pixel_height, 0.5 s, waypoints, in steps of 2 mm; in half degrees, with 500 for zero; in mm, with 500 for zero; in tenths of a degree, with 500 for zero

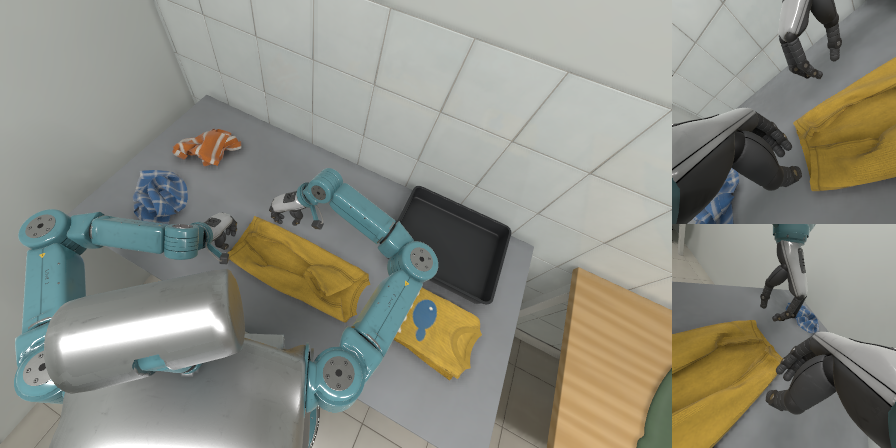R -85 806 442, 0 100 0, -98 0 21, 27, tips 16 25 124, 21 68 126, 4 68 125. L -252 821 383, 1 100 1, -21 1 -98, 27, tips 15 -26 124, 21 -67 125, 4 -67 125. Base. Camera 1692, 6 88 47, 100 -7 0

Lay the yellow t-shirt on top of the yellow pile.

R270217427501490500501t500499500i500500500m500500500 L230246424499432501501t500500500i500500500m500501500 B500500500
